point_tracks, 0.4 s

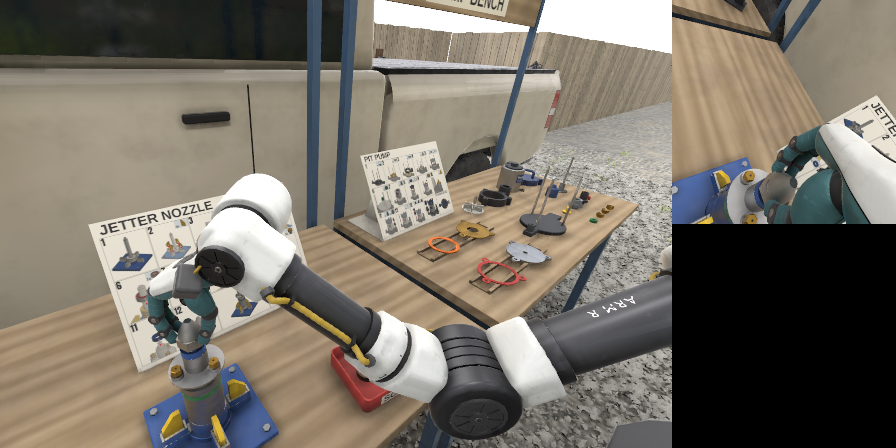R -205 152 458, -5 89 45, -97 -15 17, 26, tips 15 25 124, 25 66 126, 6 67 125, -10 43 56, -22 42 51. Base. Camera 1377, 5 -88 -47
0: (173.4, 259.8, 0.403)
1: (203.2, 335.1, 0.454)
2: (173.6, 328.4, 0.462)
3: (0.015, 0.025, 0.124)
4: (0.025, 0.066, 0.126)
5: (0.006, 0.067, 0.125)
6: (-0.010, 0.043, 0.056)
7: (-0.022, 0.042, 0.051)
base: (0.000, 0.000, 0.000)

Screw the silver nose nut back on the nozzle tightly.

0: (173.3, 259.6, 0.403)
1: (190.1, 338.5, 0.447)
2: (185.5, 323.7, 0.470)
3: (0.018, 0.050, 0.116)
4: (0.022, 0.055, 0.122)
5: (0.006, 0.055, 0.120)
7: (-0.021, 0.042, 0.051)
